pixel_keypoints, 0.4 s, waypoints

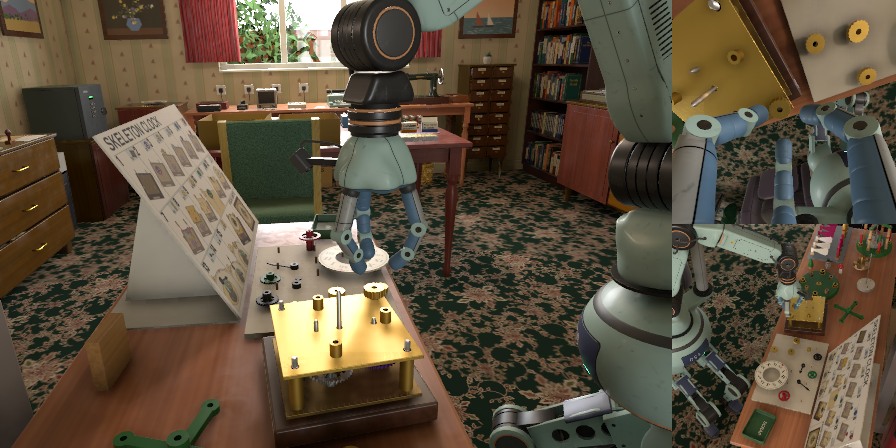R 47 39 580, 3 94 33, 73 -24 64, 35, tips 0 -26 147, 22 13 147, -22 12 147. Base. Camera 360, -2 -94 -33

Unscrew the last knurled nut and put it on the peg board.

R537449515518600513554579511t500500500i500500500m499501500
